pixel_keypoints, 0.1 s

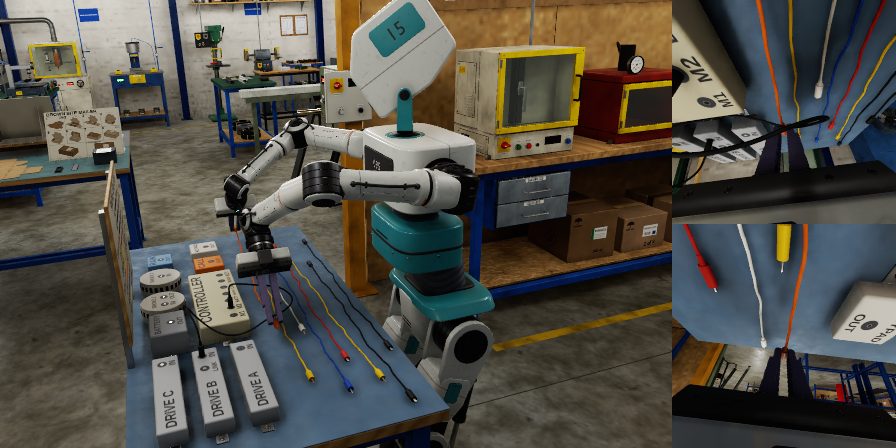R -346 9 1959, -17 48 86, -96 13 -26, 12. L -143 221 1340, 23 90 -37, 95 -13 28, 11. Base. Camera 720, -4 -94 -34

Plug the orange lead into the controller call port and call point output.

R395453488399486484393486486 L425535488438607497429610498 B500500500
